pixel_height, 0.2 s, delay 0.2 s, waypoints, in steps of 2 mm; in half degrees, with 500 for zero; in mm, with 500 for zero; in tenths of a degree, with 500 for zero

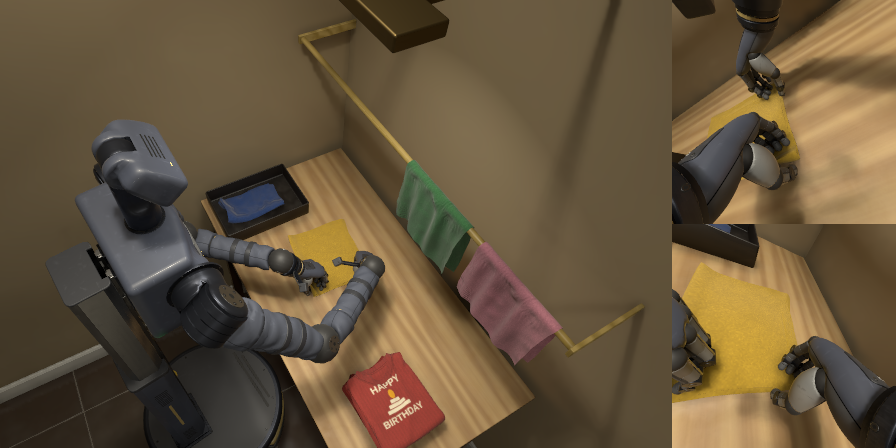R 129 1429 844, -13 99 -6, 9 7 99, 31, tips 15 24 124, 21 70 125, 4 71 125, -12 70 122, -28 73 109. L -9 1430 783, 1 99 -13, -85 -6 -53, 30, tips 15 -24 125, 21 -70 125, 3 -70 125, -13 -70 122, -28 -72 109. Base. Camera 2248, 3 81 59, 100 -4 0

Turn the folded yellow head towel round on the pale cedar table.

R354286408499509501501t500500500i500499500m500500501r500501500l500501500 L309294407499516501499t500500499i500502500m501499502l500500500 B500500500
